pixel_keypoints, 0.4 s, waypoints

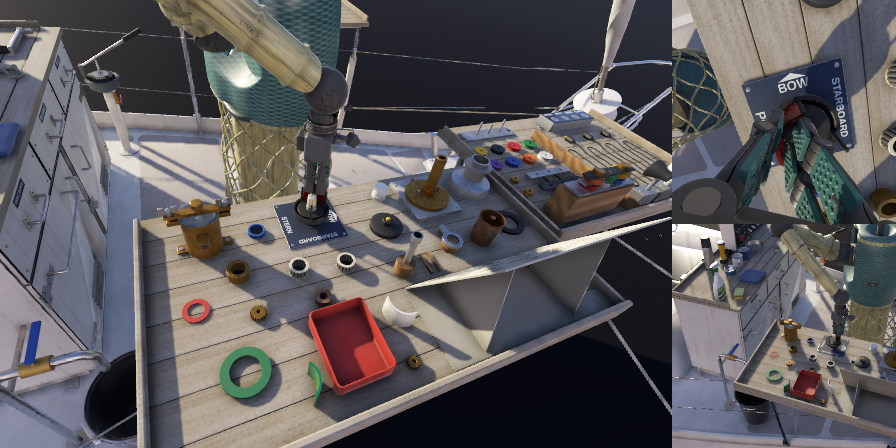R -48 -97 832, -12 70 71, -17 69 -71, 13. Base. Camera 629, 12 -69 -71

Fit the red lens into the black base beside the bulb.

R484379506479437503478447509 B500500500
